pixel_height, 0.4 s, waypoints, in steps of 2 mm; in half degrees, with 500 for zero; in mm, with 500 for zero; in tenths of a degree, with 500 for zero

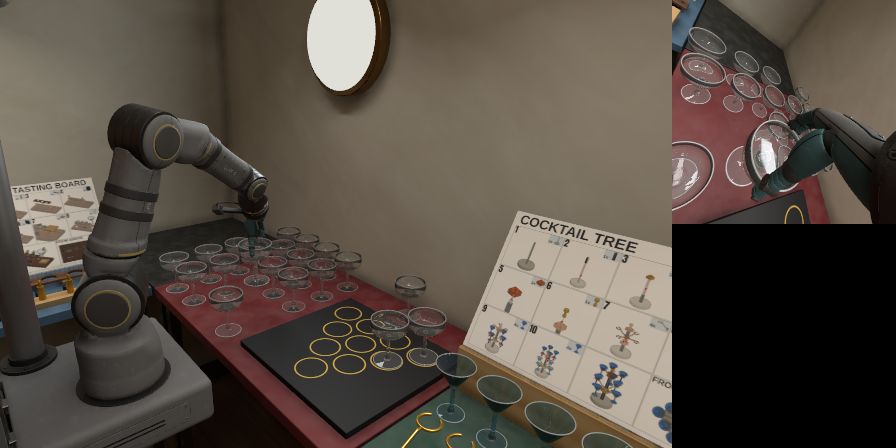R -199 413 1085, 0 100 0, 0 0 100, 77, tips 13 -8 104, 18 82 105, 3 81 105. Base. Camera 1447, 0 31 95, 100 -2 0

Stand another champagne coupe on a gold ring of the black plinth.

R280260511500522500485t501538501i499475500m501486499 B500500500
